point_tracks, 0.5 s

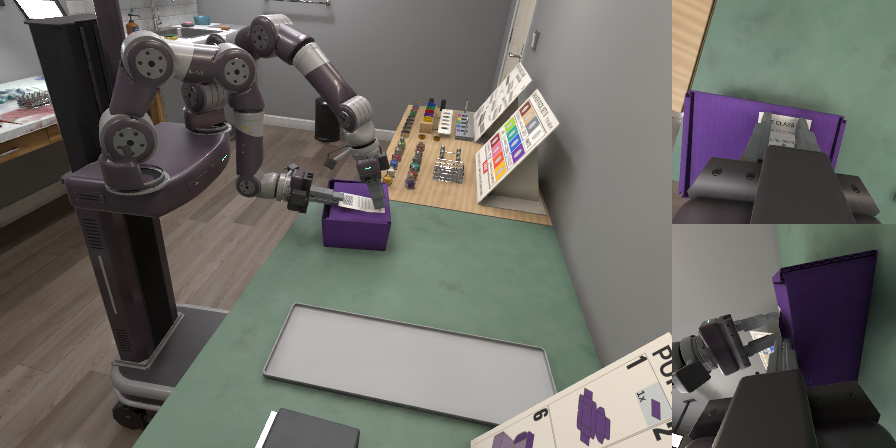R 7 -64 1063, 98 19 3, -18 84 51, 0. L 108 -62 1058, 30 83 47, -7 50 -86, 36. Base. Camera 574, 5 -86 -51
0: (290.4, 188.5, 1.059)
1: (338.3, 194.0, 1.058)
2: (336.9, 201.1, 1.068)
10: (365.5, 154.5, 1.002)
11: (378.4, 203.4, 1.034)
12: (377.9, 193.3, 1.082)
base: (0.000, 0.000, 0.000)

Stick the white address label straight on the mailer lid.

0: (288.4, 187.1, 1.058)
1: (337.0, 190.0, 1.052)
2: (334.4, 202.4, 1.070)
10: (365.4, 157.8, 1.007)
11: (378.0, 206.5, 1.039)
12: (377.5, 196.3, 1.087)
